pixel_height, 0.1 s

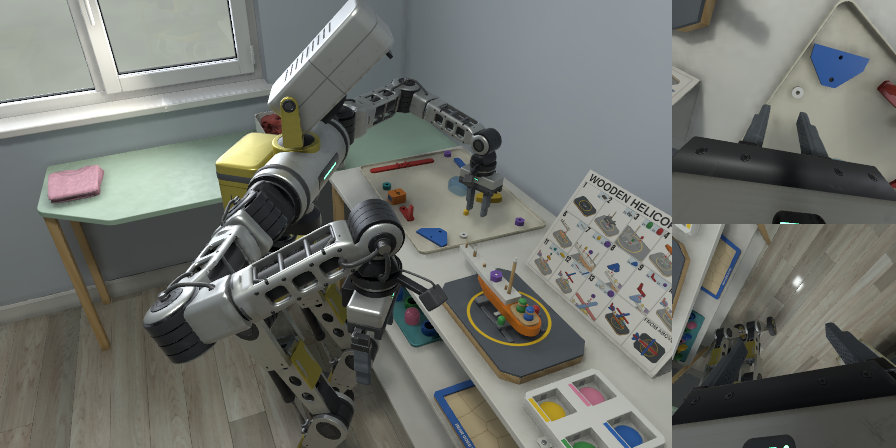R 34 578 524, 0 100 0, -34 0 -94, 110. L 366 806 1227, -1 100 0, -63 0 77, 38. Base. Camera 917, -2 57 82, 100 4 0

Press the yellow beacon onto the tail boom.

R375344340 L473201101501509500500 B500500500
